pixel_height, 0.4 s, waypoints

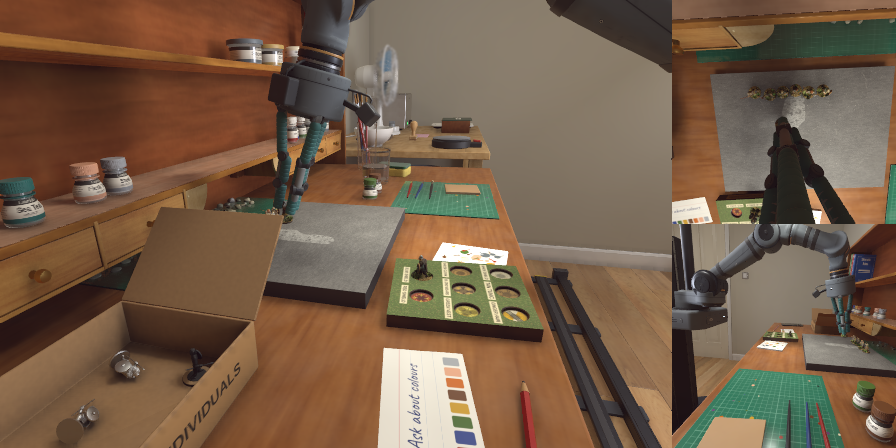R -78 163 590, -26 96 -1, -39 -10 92, 14. Base. Camera 245, -1 32 95, 100 2 0

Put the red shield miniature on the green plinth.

R308190110489546495496 B500500500
